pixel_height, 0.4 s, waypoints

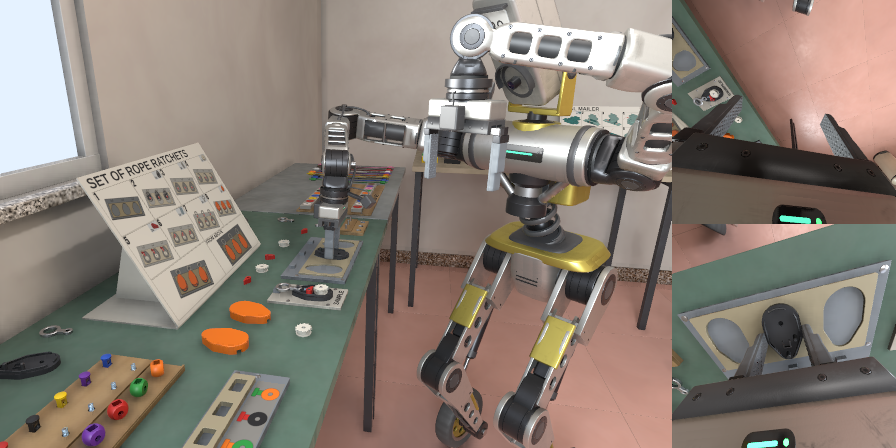R -10 396 1018, -5 100 1, -21 0 -98, 49. L 201 156 724, 0 100 0, 65 0 -76, 110. Base. Camera 425, 0 31 95, 100 0 0

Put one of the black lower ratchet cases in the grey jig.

R330249025499500494494 L459176269 B500500500
